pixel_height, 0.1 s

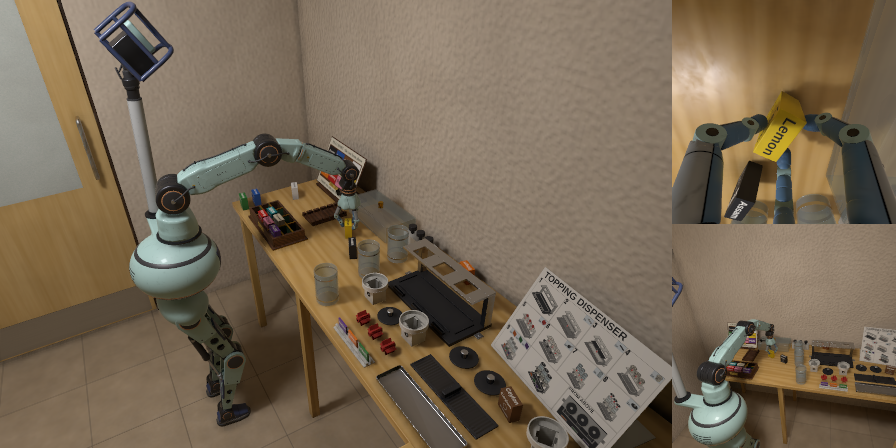R 10 1073 1735, 0 100 0, 100 0 0, 44, tips 0 -30 146, 26 16 146, -26 15 147. Base. Camera 1130, -2 53 85, 100 5 0

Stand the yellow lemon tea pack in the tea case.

R349223056500500500492t500504500i497497500m504497500 B500500500
